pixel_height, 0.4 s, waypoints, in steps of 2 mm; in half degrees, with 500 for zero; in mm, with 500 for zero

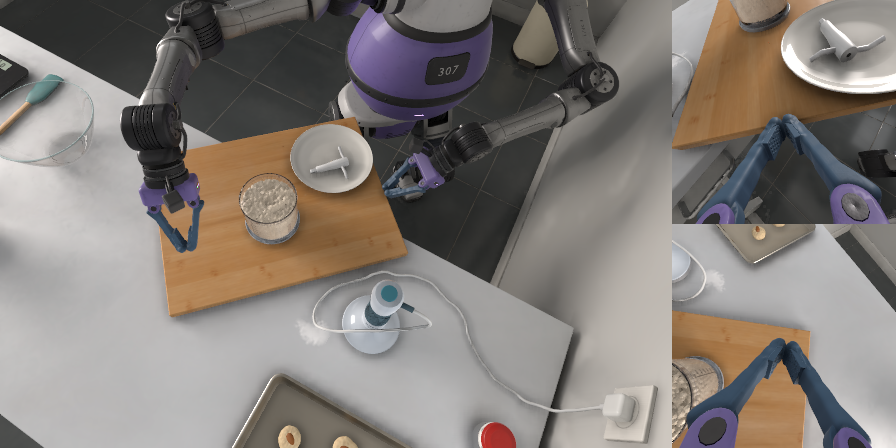R -235 676 282, 12 80 -59, -98 1 -19, 0. L 167 821 489, -76 60 -23, -29 0 96, 0. Camera 1694, 4 90 43, 100 -5 0

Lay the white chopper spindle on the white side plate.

R172308476499534501500 L362196437499496503500
